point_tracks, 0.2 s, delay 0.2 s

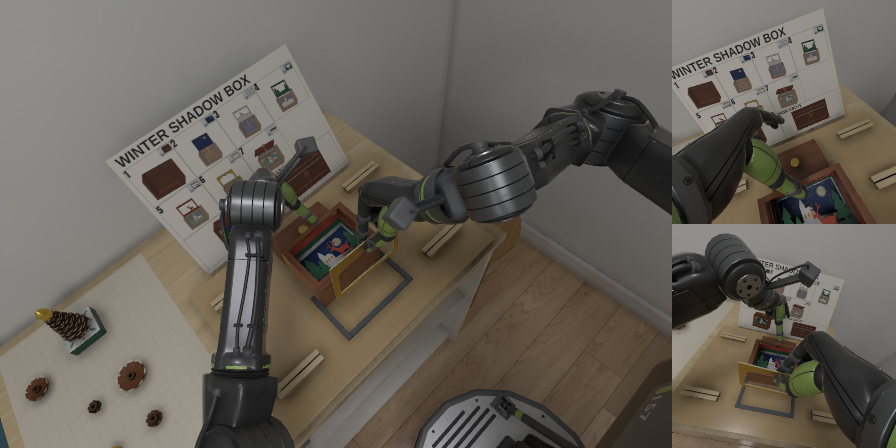R 45 24 565, -23 68 70, -53 -69 49, 0, tips 16 39 124, 17 51 125, 7 45 62, -10 43 56, -22 42 51. L -80 -44 714, 41 26 87, 65 59 -48, 96, tips 15 12 123, 23 -106 124, 6 -106 125, -10 -40 66, -21 -39 60. Base. Camera 728, -15 -52 -84
0: (393.3, 177.3, 0.481)
1: (369.4, 244.3, 0.560)
2: (361.6, 234.6, 0.570)
3: (0.016, 0.039, 0.124)
4: (0.017, 0.051, 0.125)
5: (0.007, 0.045, 0.062)
6: (-0.010, 0.043, 0.056)
7: (-0.022, 0.042, 0.051)
10: (252.7, 175.4, 0.609)
11: (311.0, 217.4, 0.686)
12: (273.6, 182.6, 0.742)
13: (0.015, 0.012, 0.123)
14: (0.023, -0.106, 0.124)
15: (0.006, -0.106, 0.125)
16: (-0.010, -0.040, 0.066)
17: (-0.021, -0.039, 0.060)
base: (0.000, 0.000, 0.000)

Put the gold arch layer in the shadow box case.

0: (405.5, 166.5, 0.488)
1: (380.1, 234.3, 0.566)
2: (372.2, 224.9, 0.576)
3: (0.018, 0.050, 0.120)
4: (0.019, 0.040, 0.121)
6: (-0.010, 0.044, 0.056)
7: (-0.021, 0.042, 0.051)
10: (259.4, 177.4, 0.602)
11: (310.3, 218.5, 0.687)
12: (278.7, 189.1, 0.731)
13: (0.015, -0.005, 0.125)
14: (0.023, -0.094, 0.125)
15: (0.006, -0.094, 0.125)
16: (-0.010, -0.040, 0.065)
